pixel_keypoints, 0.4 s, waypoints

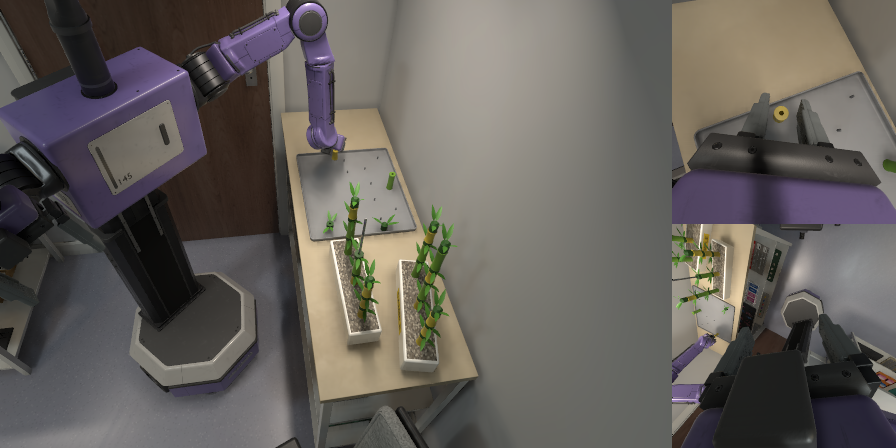R -370 58 555, 21 51 83, -71 67 -23, 94. L 0 -280 1448, 20 -6 98, 94 30 -18, 40. Base. Camera 1014, 6 -63 -77

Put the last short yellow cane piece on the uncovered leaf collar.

R146494500 L490385518506394517490387517 B500500500
